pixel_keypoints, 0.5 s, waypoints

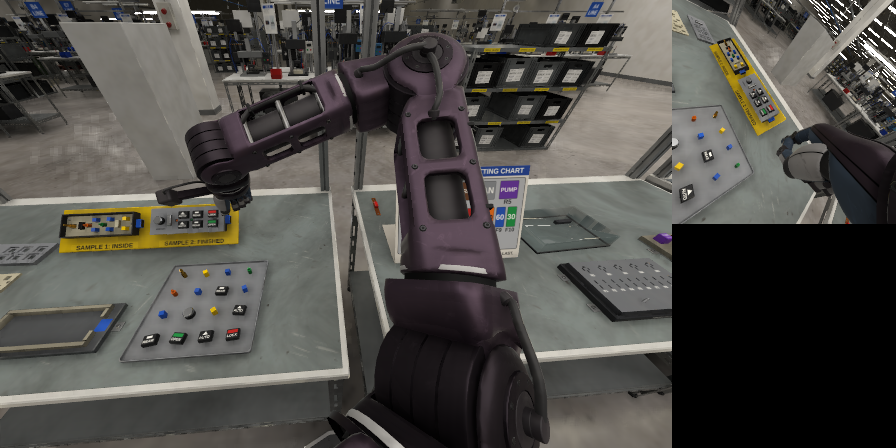R -207 -8 464, 0 76 65, -47 -57 67, 0, tips 28 65 79, 23 88 104, 4 34 54, -8 32 49, -19 31 45. Base. Head -49 41. Camera 587, 0 -75 -66

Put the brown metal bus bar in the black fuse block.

R454428856464487811464481805t500500500i501504498m500500500r500499500l500500500 B500500500
